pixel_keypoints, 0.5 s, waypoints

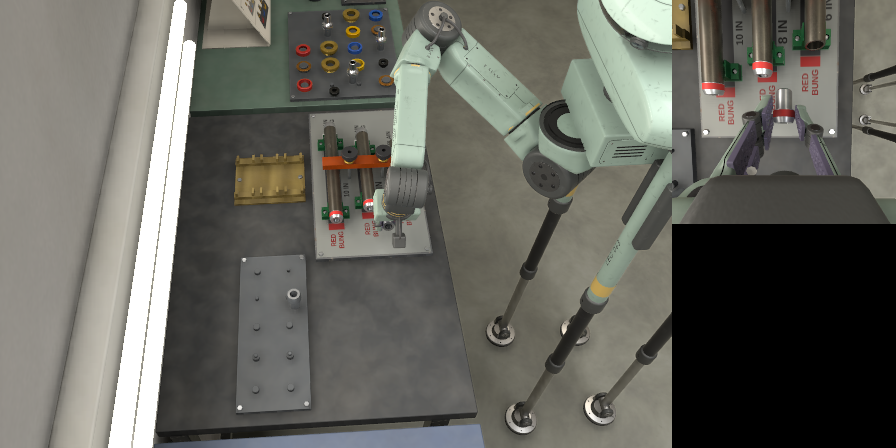R 111 -11 1373, -4 22 98, 100 -2 5, 28. Base. Camera 1165, -1 -60 -80

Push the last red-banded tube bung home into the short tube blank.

R578470535564472535574472534 B500500500
